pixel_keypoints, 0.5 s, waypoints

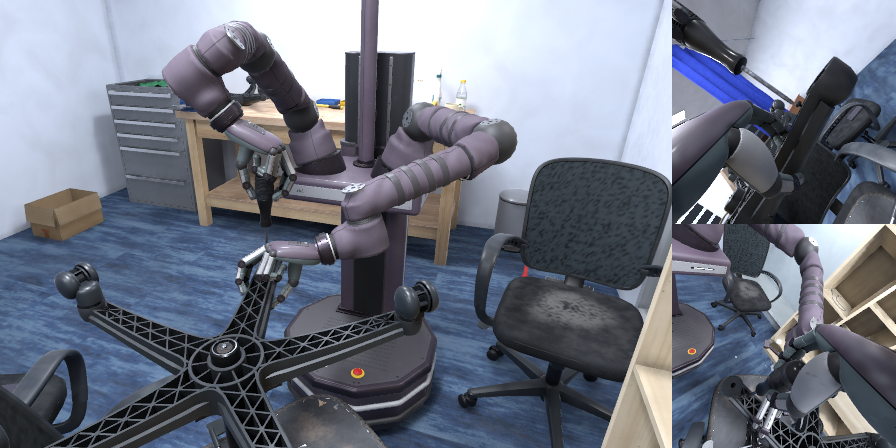R -140 -61 865, 0 91 41, 100 -3 6, 28, tips 16 19 140, 23 61 141, 6 63 141, -9 37 57, -23 36 52. L -155 140 876, -57 82 6, 82 56 14, 44, tips 15 -9 140, 24 -66 142, 6 -70 141, -9 -36 58, -23 -36 52. Camera 1370, 0 -91 -41

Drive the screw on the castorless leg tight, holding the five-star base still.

R424364504420454505437454504t499525493i498486495m500487494r500500500l500500500 L456529500432613498412593501t500469493i498516495m499516495r500500500l500500500
